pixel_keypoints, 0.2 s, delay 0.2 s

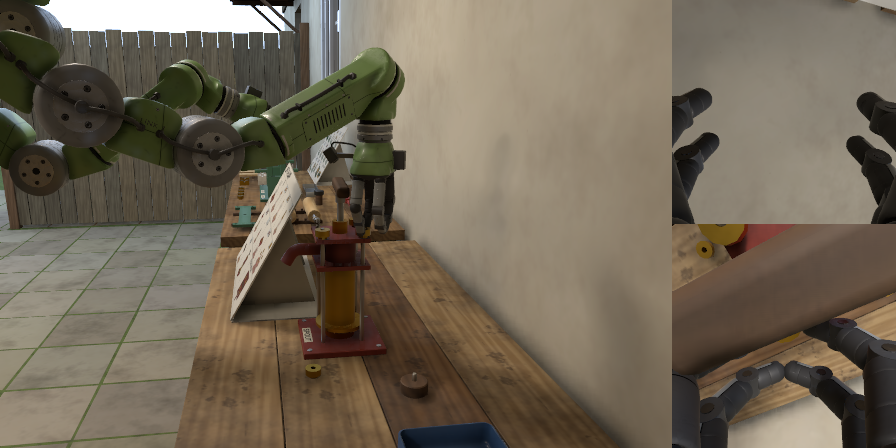R 65 4 966, 0 97 25, 32 -24 92, 24, tips 17 -20 146, 18 20 146, -18 7 142, -18 -7 142. L -86 -194 1181, 80 29 52, -47 -22 85, 102, tips 19 59 146, 18 -59 147, -18 -59 147, -18 58 147. Base. Camera 482, 0 -97 -25

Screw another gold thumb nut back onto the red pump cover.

R538383496535493487538481504t501493500i500507500m500516503r500484503 L410331500447360502472367497t500500500i500500500m500500500r500500500 B500500500
